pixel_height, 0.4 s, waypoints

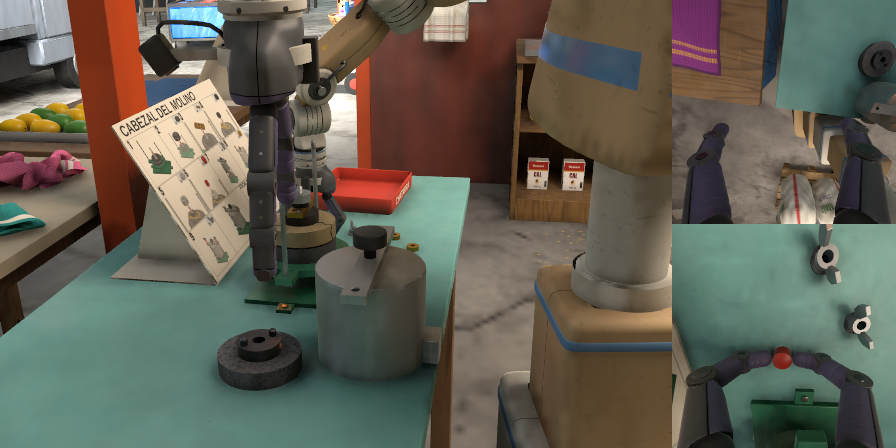R -59 521 1287, 0 100 0, 98 0 -22, 21, tips 0 -21 130, 0 16 131. L -51 193 519, 0 100 0, 4 0 100, 126, tips 0 75 146, 0 -74 147. Base. Camera 522, -1 36 93, 100 3 0

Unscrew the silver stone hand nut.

R323185115499550499522t500491500i500513500 L276218329 B500500500
